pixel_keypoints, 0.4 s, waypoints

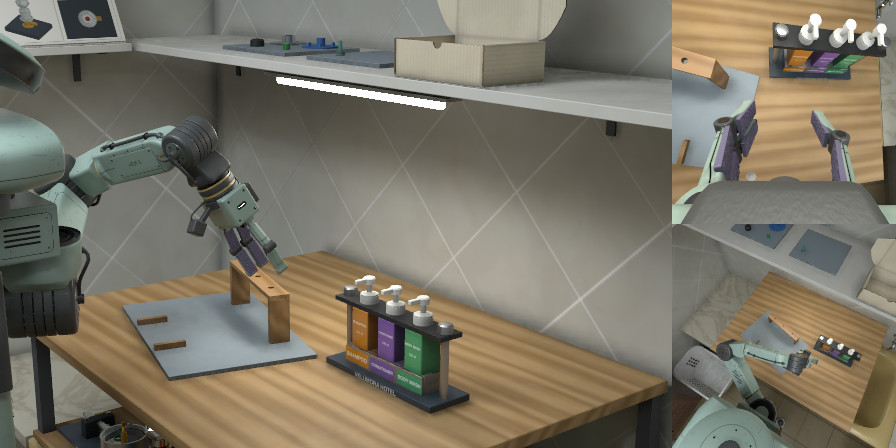R -119 67 1738, 48 81 34, 56 1 -83, 70. Base. Camera 704, 0 -97 -24

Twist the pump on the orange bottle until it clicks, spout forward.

done
